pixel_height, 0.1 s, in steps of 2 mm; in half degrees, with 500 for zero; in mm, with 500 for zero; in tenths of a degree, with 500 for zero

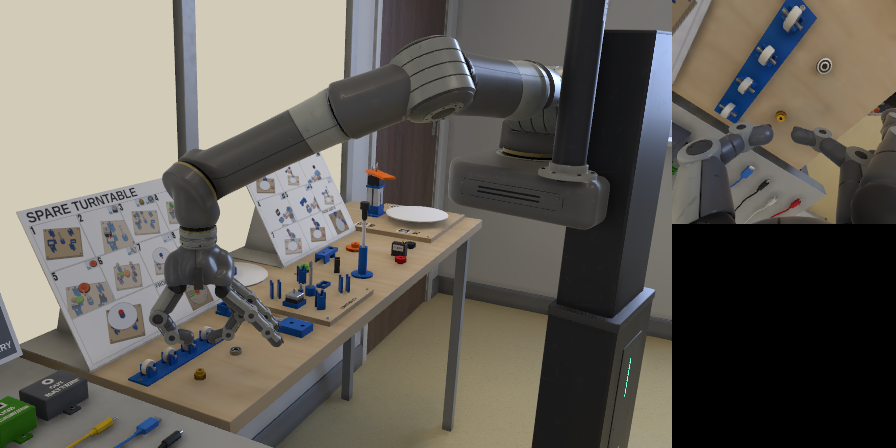R -212 492 1008, 1 100 1, 99 -1 17, 21, tips 0 -25 157, 30 123 158, 0 19 159, -30 123 158. Base. Camera 1356, 1 27 96, 100 -3 0

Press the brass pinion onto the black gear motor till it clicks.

R199349426499496501501t500501501i500502499m500502501r500502499 B500500500
